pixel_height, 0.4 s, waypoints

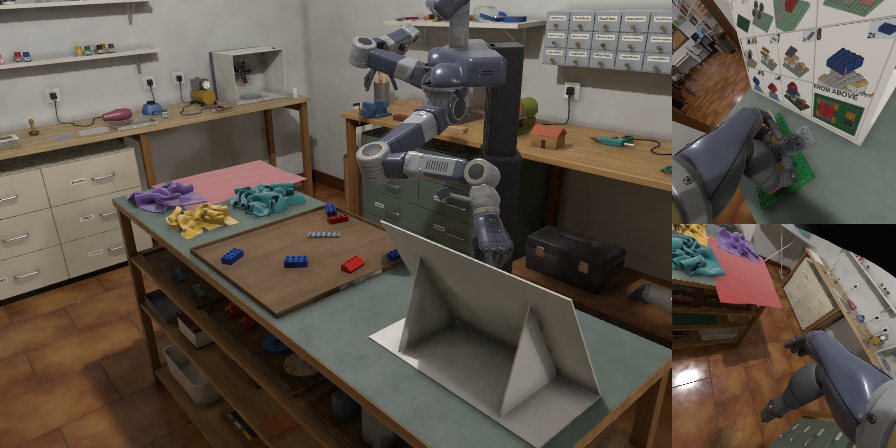R 170 396 2349, 0 100 0, -99 0 13, 96, tips 15 -12 123, 21 106 124, 4 106 125, -13 107 122, -28 104 102. L 303 626 1129, -13 99 -2, -17 0 98, 16, tips 17 -25 107, 17 -67 108, 6 -45 63, -10 -43 56, -22 -42 51. Base. Camera 707, -2 39 92, 100 5 0

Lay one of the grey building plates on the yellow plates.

R380087311t500500500 L520291076500491502485t500493497i501508497m500501501r500500500l500500500 B500500500
